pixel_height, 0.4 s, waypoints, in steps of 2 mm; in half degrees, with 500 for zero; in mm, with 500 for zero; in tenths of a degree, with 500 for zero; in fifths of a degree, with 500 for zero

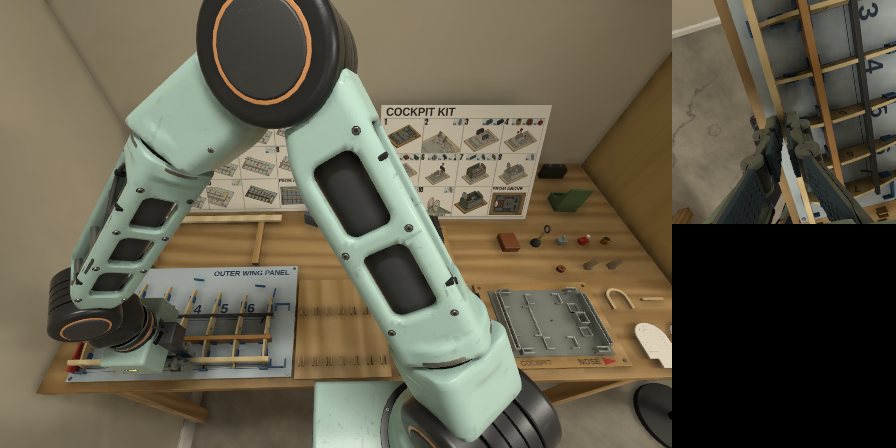R -284 615 166, 0 100 5, -2 -5 100, 7. Base. Head -1 52. Camera 1535, 0 78 62, 100 0 0

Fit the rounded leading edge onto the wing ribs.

R186362452500500500493 B500500500
